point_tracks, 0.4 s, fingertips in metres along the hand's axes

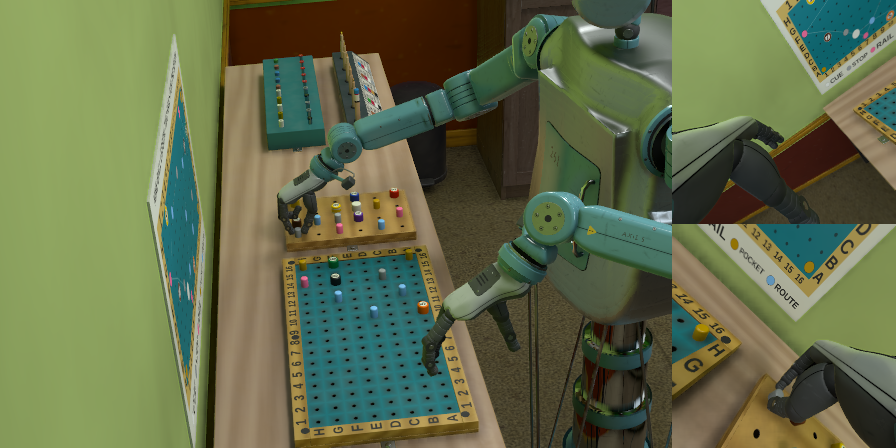R -85 10 2253, 0 86 50, -100 4 -7, 5, tips 15 31 124, 16 58 126, 7 43 74. L 182 172 1384, 6 86 51, 97 -18 18, 96, tips 15 12 123, 21 -106 124, 4 -106 125. Base. Camera 1189, -6 -86 -51
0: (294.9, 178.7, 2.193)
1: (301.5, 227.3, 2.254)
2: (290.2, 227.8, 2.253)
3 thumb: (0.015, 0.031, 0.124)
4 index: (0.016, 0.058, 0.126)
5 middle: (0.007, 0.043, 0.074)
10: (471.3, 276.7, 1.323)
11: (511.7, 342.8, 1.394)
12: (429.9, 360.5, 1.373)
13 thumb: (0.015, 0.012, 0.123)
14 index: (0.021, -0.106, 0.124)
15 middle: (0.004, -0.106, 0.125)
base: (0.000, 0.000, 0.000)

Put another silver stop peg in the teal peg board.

0: (294.5, 170.2, 2.180)
1: (300.1, 219.4, 2.242)
2: (290.9, 219.7, 2.240)
3 thumb: (0.016, 0.040, 0.122)
4 index: (0.017, 0.051, 0.123)
5 middle: (0.007, 0.044, 0.069)
10: (471.3, 276.6, 1.323)
11: (511.8, 342.7, 1.394)
12: (429.9, 360.5, 1.373)
